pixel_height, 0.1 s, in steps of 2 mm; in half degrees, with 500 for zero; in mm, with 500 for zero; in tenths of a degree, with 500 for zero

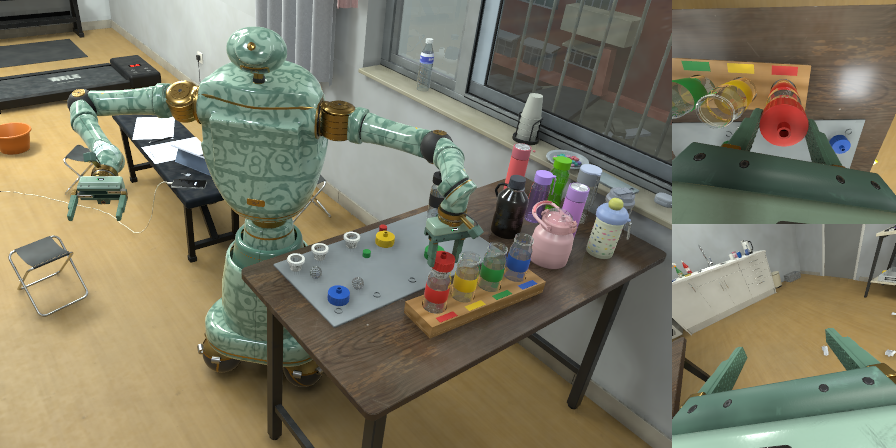R -576 864 1342, 8 30 -95, -100 1 -8, 110. L 326 896 1263, 0 100 0, -94 -1 -35, 59. Base. Camera 1840, 3 54 84, 100 -6 0

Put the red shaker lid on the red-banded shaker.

R094214488 L442260470500500500490
